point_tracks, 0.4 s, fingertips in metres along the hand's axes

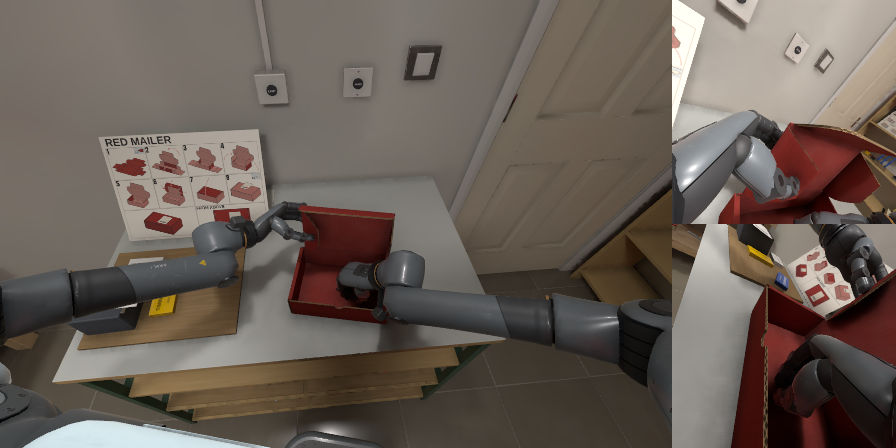R 41 184 759, 1 65 76, -83 -43 37, 7, tips 16 34 122, 24 56 124, 6 59 124, -14 60 121. L -60 6 713, 93 30 19, -11 76 -64, 42, tips 16 -17 123, 26 -75 125, 6 -77 124, -15 -73 121. Base. Head 9 50. Camera 1516, 0 -65 -76
0: (352.7, 270.4, 0.667)
1: (355.3, 297.7, 0.754)
2: (346.5, 292.3, 0.764)
3 thumb: (0.016, 0.034, 0.122)
4 index: (0.024, 0.056, 0.124)
5 middle: (0.006, 0.059, 0.124)
6 ring: (-0.014, 0.060, 0.121)
10: (261.2, 210.2, 0.690)
11: (308.1, 235.6, 0.694)
12: (312.3, 215.8, 0.733)
13 thumb: (0.016, -0.017, 0.123)
14 index: (0.026, -0.075, 0.125)
15 middle: (0.006, -0.077, 0.124)
16 ring: (-0.015, -0.073, 0.121)
base: (0.000, 0.000, 0.000)
head: (0.149, 0.871)

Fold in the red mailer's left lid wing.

0: (353.5, 274.4, 0.679)
1: (355.7, 300.9, 0.766)
2: (347.3, 295.7, 0.775)
3 thumb: (0.017, 0.037, 0.122)
4 index: (0.024, 0.058, 0.124)
5 middle: (0.006, 0.059, 0.125)
10: (264.2, 208.8, 0.695)
11: (311.2, 232.0, 0.702)
12: (314.5, 216.3, 0.734)
13 thumb: (0.017, -0.025, 0.123)
14 index: (0.026, -0.070, 0.124)
15 middle: (0.006, -0.072, 0.124)
16 ring: (-0.015, -0.067, 0.121)
base: (0.000, 0.000, 0.001)
head: (0.147, 0.871)
